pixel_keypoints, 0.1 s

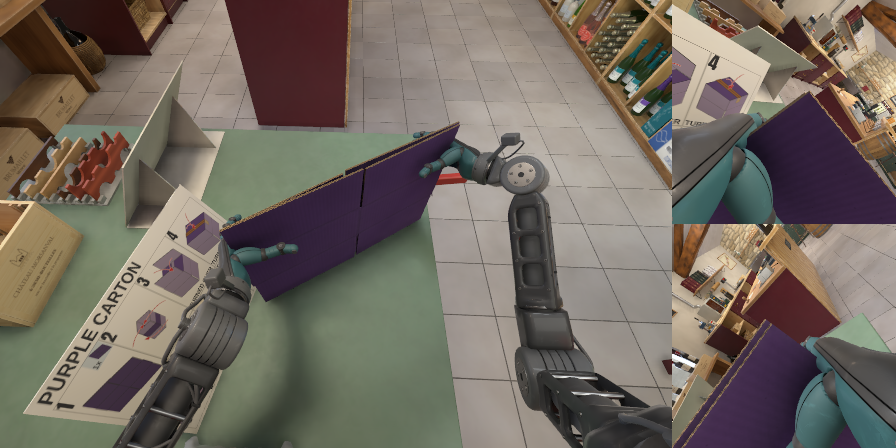R 173 -155 669, -97 6 22, 12 -66 75, 96, tips 15 -36 106, 21 130 107, 4 131 108, -13 131 104. L -130 11 578, 63 -51 59, 77 31 -56, 96, tips 15 36 106, 21 -130 107, 4 -130 108, -13 -131 104. Base. Head -25 58. Camera 754, 0 -53 -85

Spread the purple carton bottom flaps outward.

R628389497573419498570380498t500500500i500500500m500500500r500500501 L386560503459520503420492503t499501500i500500500m500500500r500500501 B500500500
